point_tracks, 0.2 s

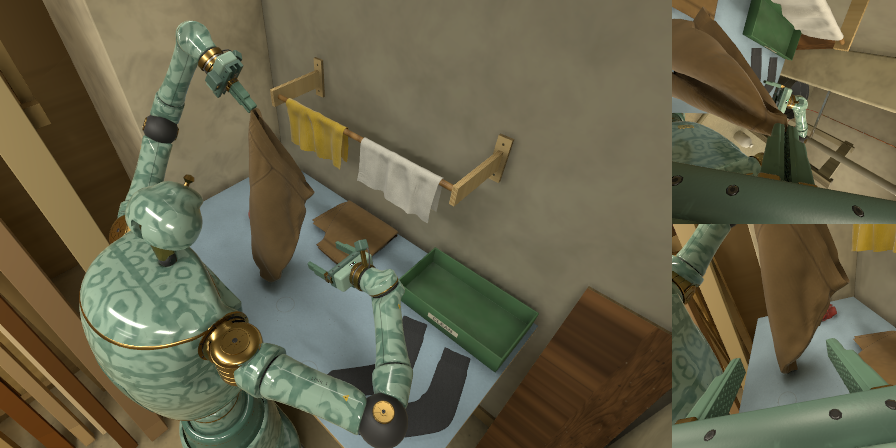R -25 85 1070, -67 -30 68, 72 -50 48, 90. L -216 -297 1007, 64 76 12, 50 -29 -82, 3. Base. Camera 1158, -2 -71 -70
0: (357.1, 272.4, 0.988)
1: (310.0, 266.5, 1.043)
2: (340.2, 244.1, 1.096)
10: (216.7, 66.4, 0.992)
11: (250.5, 102.5, 0.998)
12: (247.5, 107.3, 1.016)
base: (0.000, 0.000, 0.000)

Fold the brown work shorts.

0: (357.1, 272.4, 0.986)
1: (309.8, 265.9, 1.041)
2: (340.2, 243.3, 1.093)
10: (218.3, 63.8, 0.993)
11: (249.1, 101.2, 0.991)
12: (246.4, 106.3, 1.013)
